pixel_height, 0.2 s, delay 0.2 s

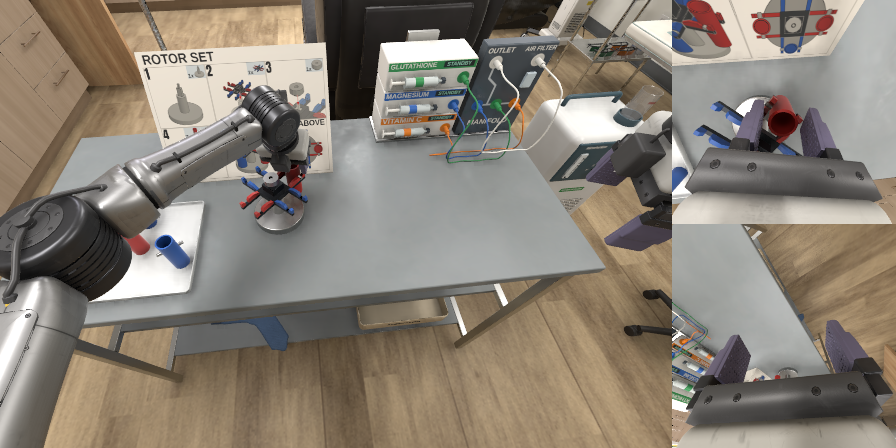R 355 294 232, -1 100 1, -24 1 -97, 94. L -99 464 485, 5 93 35, 99 0 -13, 47. Base. Camera 585, 0 82 57, 100 0 0

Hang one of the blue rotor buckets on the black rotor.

R616204291 L269154154499492500500
